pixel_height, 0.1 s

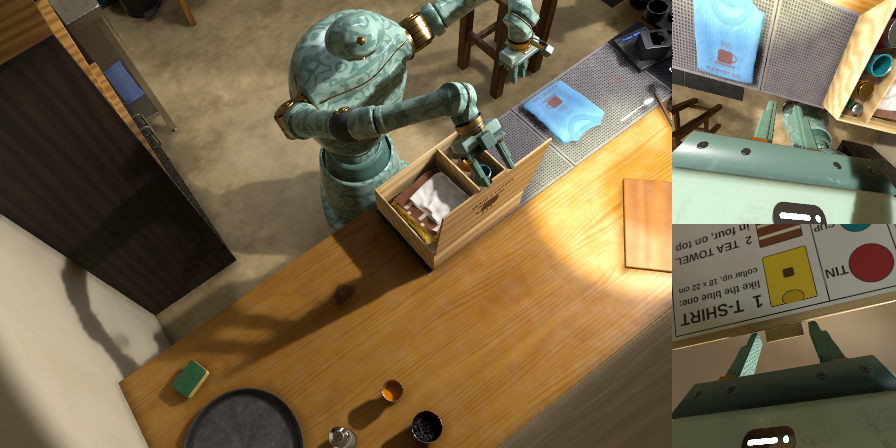R 214 1213 704, 45 67 -59, 80 -1 59, 66. L 339 1371 1121, 8 99 -10, -79 0 -61, 22. Base. Camera 1650, -13 89 44, 99 15 0

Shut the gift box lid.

R496172437500500500493 B500500500
